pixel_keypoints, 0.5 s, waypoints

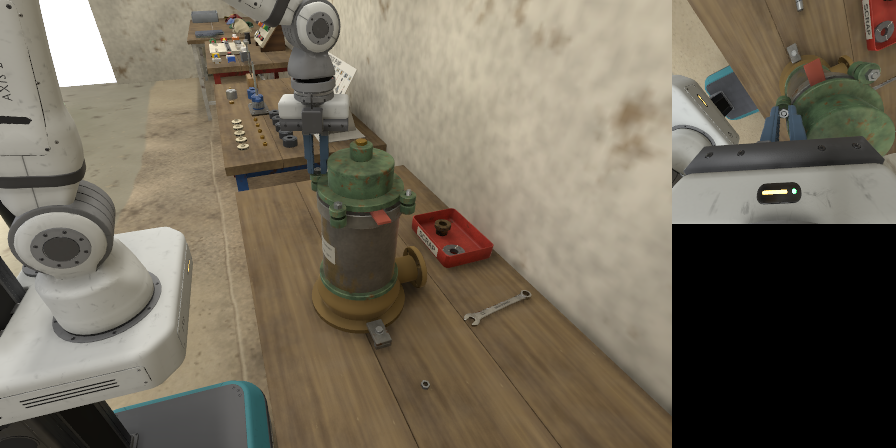R -33 -105 649, 2 81 58, 100 2 -5, 12. Base. Camera 582, -2 -82 -58

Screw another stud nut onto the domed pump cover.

R477311500479409510481416489 B500500500
